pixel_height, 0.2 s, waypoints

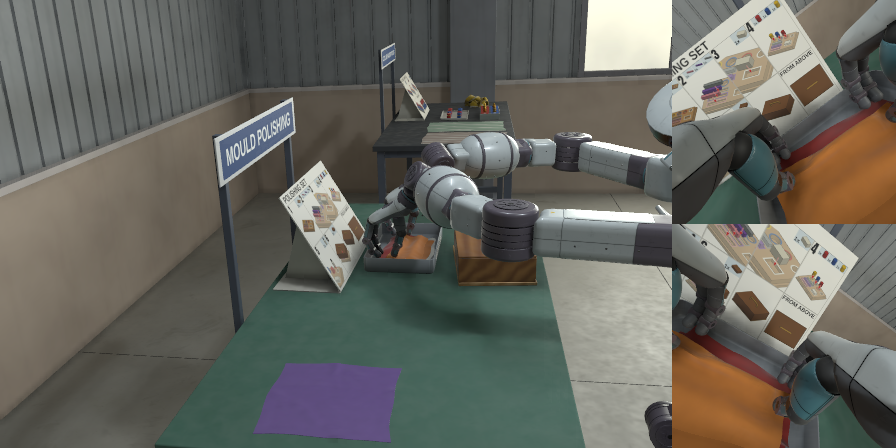R 166 685 1984, 0 100 0, -95 0 32, 24, tips 21 35 153, 30 80 155, 6 80 155. L 108 687 1807, -1 100 0, 95 1 -33, 23, tips 21 -36 153, 30 -80 154, 6 -80 155. Base. Camera 733, -2 31 95, 100 6 0

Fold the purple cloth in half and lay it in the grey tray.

R400228049500500500501t500500500i500500500m500501500 L386249048500499500501t499501500i500500500m500499500 B500500500
